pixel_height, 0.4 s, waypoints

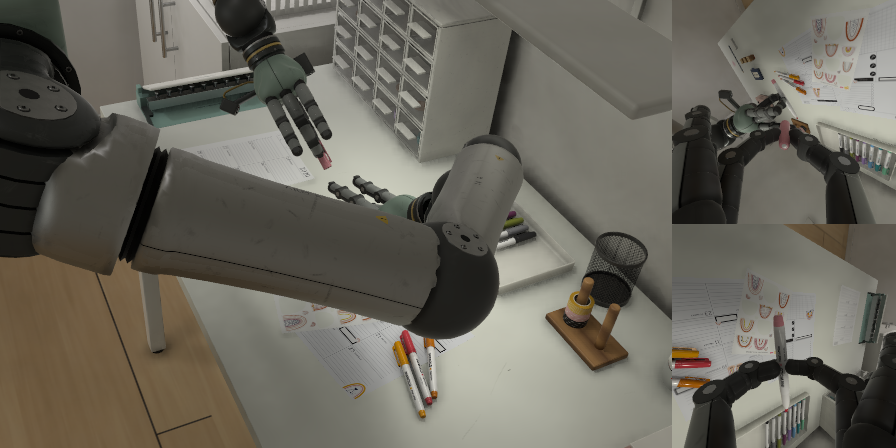R 101 799 888, -40 80 45, -44 -60 67, 4, tips 0 -13 128, 23 103 129, 0 9 130, -23 100 131. L 14 693 989, 52 60 -60, 11 66 75, 6, tips 0 13 144, 23 -87 142, 0 -10 146, -23 -87 142. Camera 941, 4 65 76, 100 -6 0

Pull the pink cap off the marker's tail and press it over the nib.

R369248142539423457496t500512493i500500500m500481487r500503497 L318150244500500500494t500480490i500500500m500530482r500500500
